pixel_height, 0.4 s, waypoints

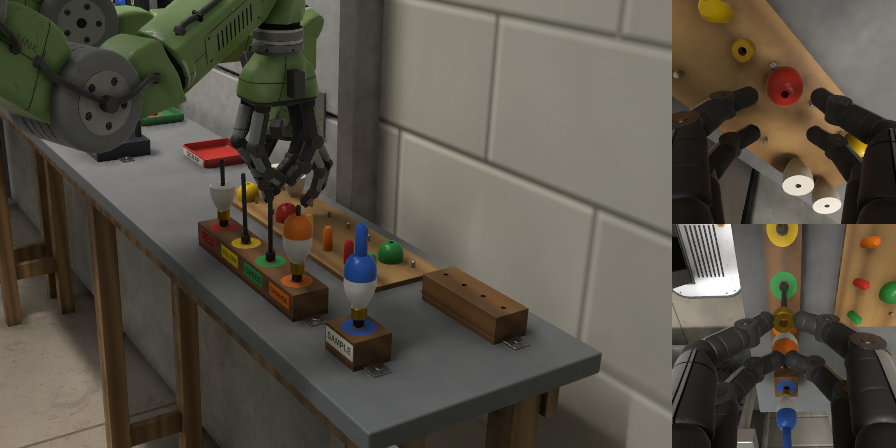R -64 345 1060, 0 100 0, 85 0 53, 13, tips 18 -15 147, 18 15 147, -18 7 145, -18 -7 144. L -61 461 1319, 0 100 0, -97 -1 23, 41, tips 19 29 147, 18 -29 147, -18 -29 147, -18 29 147. Base. Camera 500, 1 36 93, 100 -2 0

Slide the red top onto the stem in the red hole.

R276180143500500500487t500506498i500491497m500499500r500500501 L289206015500500500489t500495500i500505500m500505500r500495500 B500500500
